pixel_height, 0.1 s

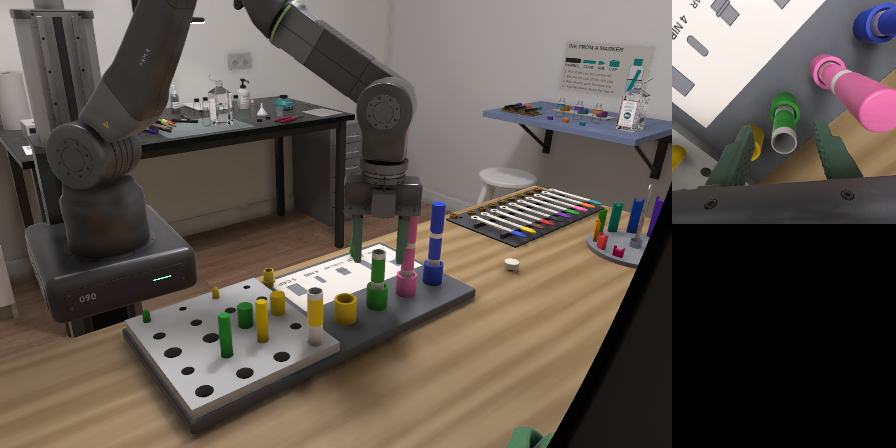R 70 354 729, -1 100 0, 100 1 -3, 53. Camera 464, 0 39 92, 100 -1 0

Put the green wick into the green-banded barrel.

R374234145500495499474
